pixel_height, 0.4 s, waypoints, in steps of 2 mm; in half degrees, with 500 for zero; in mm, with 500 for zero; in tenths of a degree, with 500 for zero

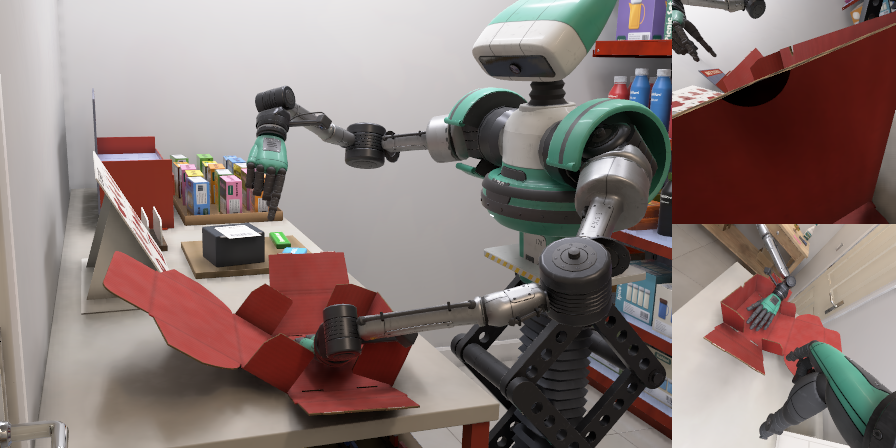R -123 293 1465, -14 99 2, 10 3 -99, 71, tips 15 -12 123, 16 104 124, 6 44 75, -10 40 66, -22 39 60. L 2 538 1179, -5 96 28, 15 29 -95, 30, tips 55 -104 74, 27 -143 97, 4 -154 102, -17 -144 98, -40 -123 85. Base. Camera 1379, 0 22 98, 100 -1 0

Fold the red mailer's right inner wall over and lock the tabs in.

R270206543500500500477t500517498i499487500m500500499r500500500l500500500 L330384418497500499486t500500500i500502503m501507507r501502502l500500501 B500500500
